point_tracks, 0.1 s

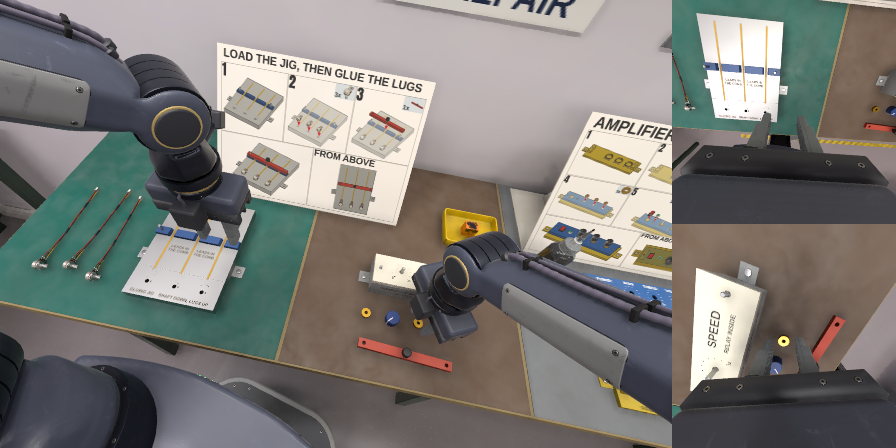R 156 172 555, -9 56 83, 25 81 -52, 32. L -179 14 470, -8 56 83, 98 20 -4, 37. Base. Camera 575, 8 -56 -83
0: (447.4, 294.2, 0.456)
1: (415.9, 304.9, 0.568)
2: (427.4, 332.8, 0.541)
10: (194.8, 179.2, 0.371)
11: (235.8, 235.8, 0.469)
12: (200.0, 228.3, 0.471)
base: (0.000, 0.000, 0.000)

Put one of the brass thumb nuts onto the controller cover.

0: (444.1, 297.8, 0.468)
1: (414.0, 307.4, 0.580)
2: (425.1, 334.9, 0.553)
10: (195.0, 179.2, 0.371)
11: (235.9, 235.8, 0.470)
12: (200.1, 228.3, 0.472)
